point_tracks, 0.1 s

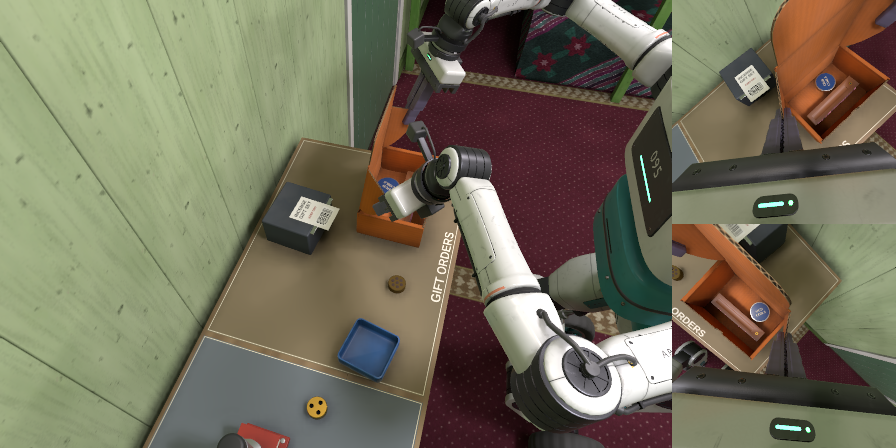R 158 -234 1002, -28 58 76, -29 -81 51, 2. L 89 -32 883, -35 17 92, 79 -47 39, 2. Base. Camera 842, -4 -58 -81
0: (431.5, 70.3, 0.910)
1: (409.1, 119.6, 0.997)
2: (405.4, 112.6, 1.008)
10: (412.6, 191.4, 0.772)
11: (385.6, 203.6, 0.887)
12: (376.8, 208.9, 0.879)
base: (0.000, 0.000, 0.000)

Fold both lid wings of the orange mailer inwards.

0: (432.6, 73.5, 0.909)
1: (407.9, 120.7, 0.997)
2: (405.9, 114.2, 1.008)
10: (419.1, 185.5, 0.785)
11: (386.5, 199.6, 0.896)
12: (379.9, 205.2, 0.887)
